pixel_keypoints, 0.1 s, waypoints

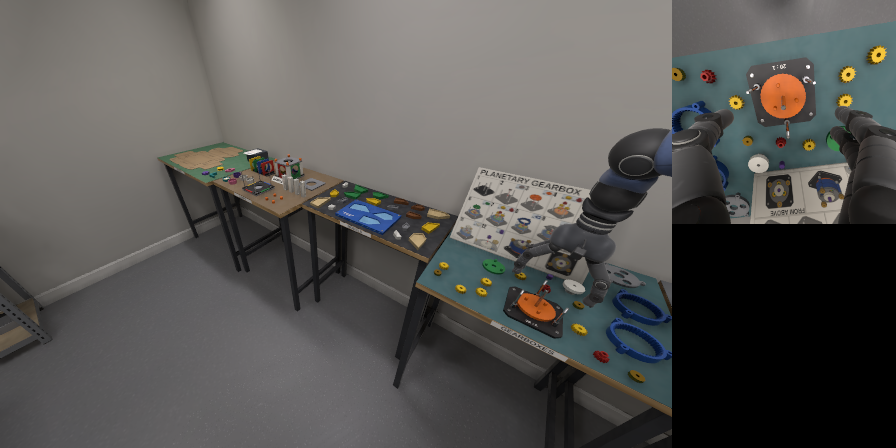R 590 155 652, -1 83 56, -64 -43 64, 134, tips 0 -79 177, 15 77 179, -15 78 178. Base. Camera 614, -1 -83 -56

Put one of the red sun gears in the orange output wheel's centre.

R739530522745605525689559516t500508500i500486500m500485500 B500500500
